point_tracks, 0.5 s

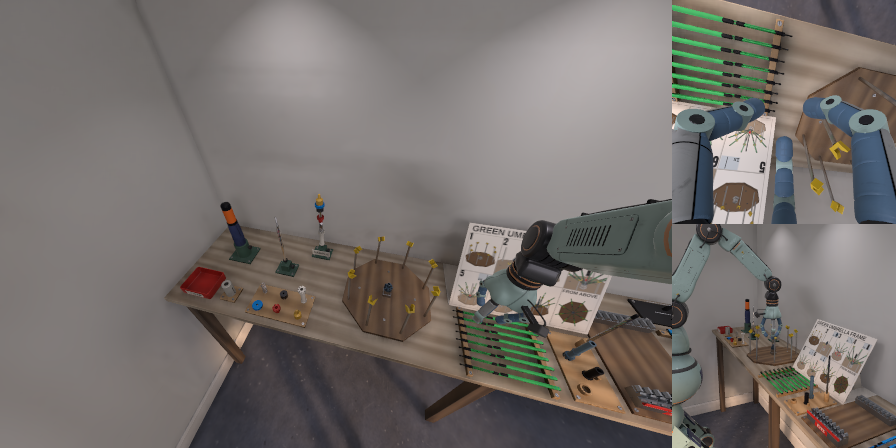R 379 223 562, -2 74 67, -85 -37 38, 41, tips 0 -29 146, 25 14 146, -25 15 146. Base. Camera 740, 0 -75 -67
0: (512.8, 285.4, 0.481)
1: (499.9, 318.3, 0.550)
2: (472.9, 305.5, 0.574)
3: (0.000, -0.029, 0.146)
4: (0.025, 0.014, 0.146)
5: (-0.025, 0.015, 0.146)
base: (0.000, 0.000, 0.000)

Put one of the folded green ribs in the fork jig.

0: (537.7, 331.1, 0.496)
1: (520.7, 350.3, 0.577)
2: (497.3, 350.9, 0.576)
4: (0.025, 0.014, 0.147)
5: (-0.024, 0.015, 0.146)
